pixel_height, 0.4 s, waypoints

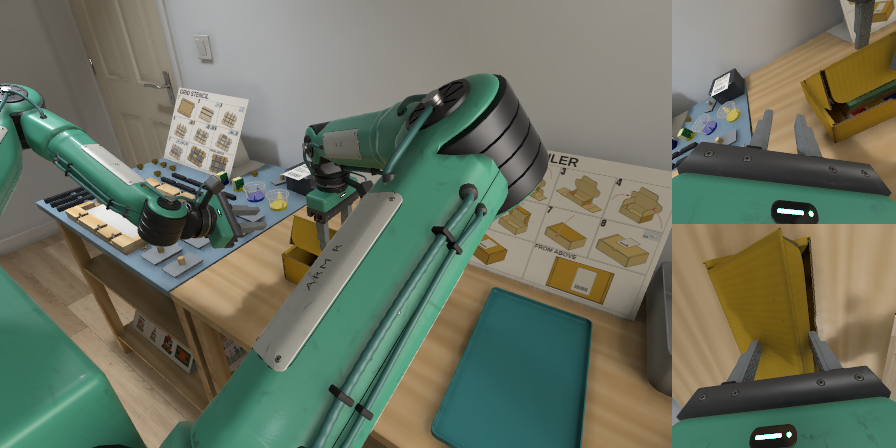R -9 426 631, 4 100 2, -60 4 -80, 65. L -186 412 688, 63 39 67, 45 52 -73, 30. Base. Camera 562, -1 53 85, 100 2 0

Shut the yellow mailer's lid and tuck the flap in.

R333248111522500484499 L263193150524524543500 B500500500
